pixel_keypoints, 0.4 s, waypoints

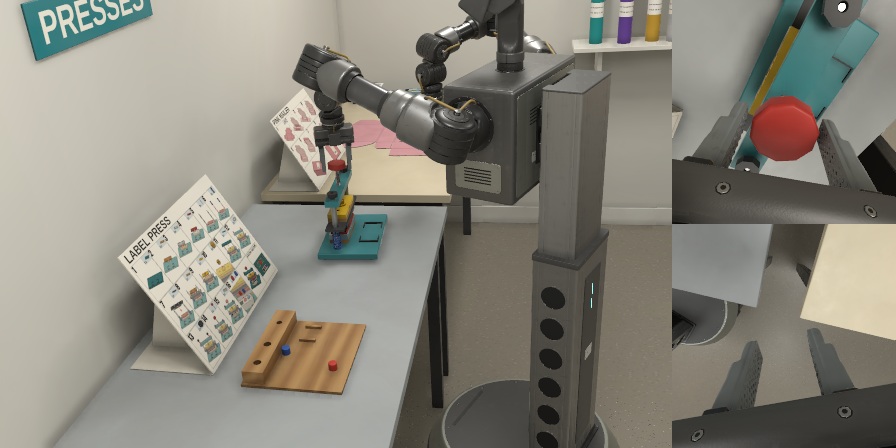R 311 -278 2299, 9 90 42, -23 -40 89, 42. L 2 -168 2089, 9 90 43, 99 -11 4, 63. Base. Camera 1759, -9 -90 -43

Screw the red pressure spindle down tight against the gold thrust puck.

R594315500 L496354500511411500488415500 B500500500
